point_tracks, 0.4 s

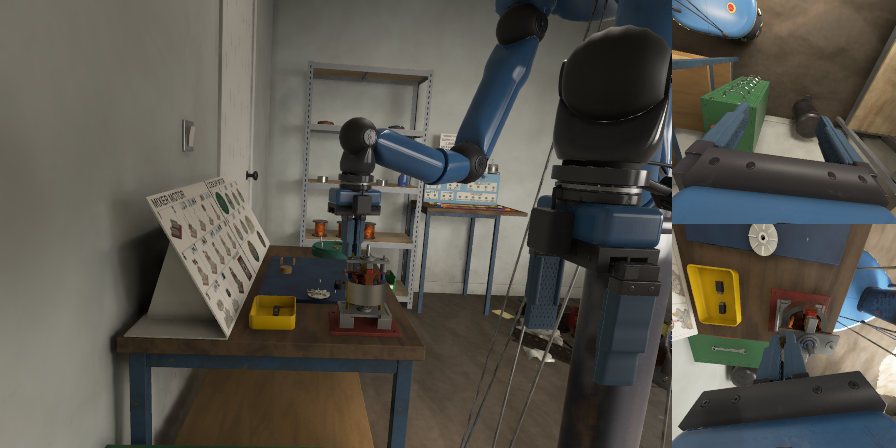R 31 52 858, -6 98 16, 93 -1 37, 9. L 210 102 376, -6 98 16, 7 17 -98, 94. Base. Camera 350, 6 -98 -16
0: (354.2, 189.3, 0.838)
1: (343.8, 248.8, 0.853)
2: (357.0, 248.3, 0.864)
10: (592.7, 203.6, 0.357)
11: (618.0, 370.6, 0.320)
12: (536.8, 313.6, 0.432)
base: (0.000, 0.000, 0.000)

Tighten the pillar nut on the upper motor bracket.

0: (354.2, 188.9, 0.839)
1: (346.1, 247.3, 0.863)
2: (354.7, 249.0, 0.853)
10: (592.8, 203.6, 0.357)
11: (618.1, 370.7, 0.320)
12: (536.8, 313.7, 0.432)
